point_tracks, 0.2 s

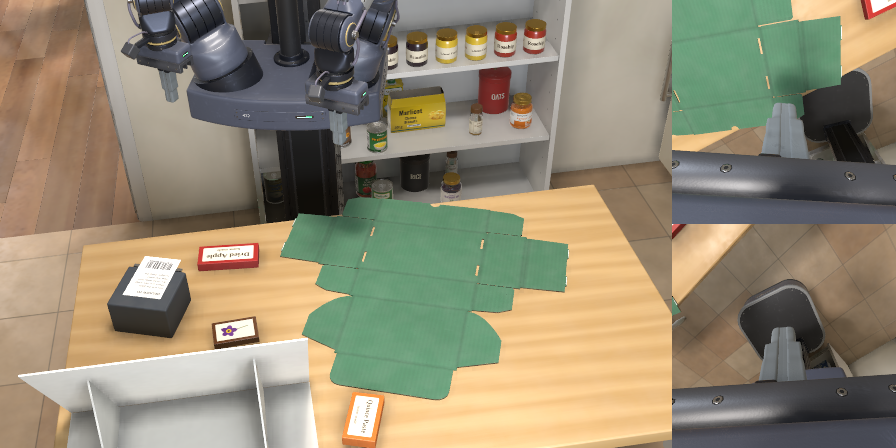R -346 -271 1889, 6 78 62, -88 -25 40, 0. L 7 -168 1730, 6 78 62, -88 -25 40, 0. Base. Camera 1218, -5 -78 -62
0: (160.7, 42.4, 1.815)
1: (174.6, 95.1, 1.885)
2: (166.9, 93.3, 1.893)
10: (335.0, 81.1, 1.655)
11: (333.9, 134.7, 1.734)
12: (343.0, 137.0, 1.726)
base: (0.000, 0.000, 0.000)

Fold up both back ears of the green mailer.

0: (162.3, 43.0, 1.813)
1: (176.1, 95.6, 1.883)
2: (168.4, 93.8, 1.891)
10: (337.1, 82.5, 1.654)
11: (335.6, 136.0, 1.733)
12: (344.9, 138.3, 1.725)
base: (0.025, 0.054, 0.058)
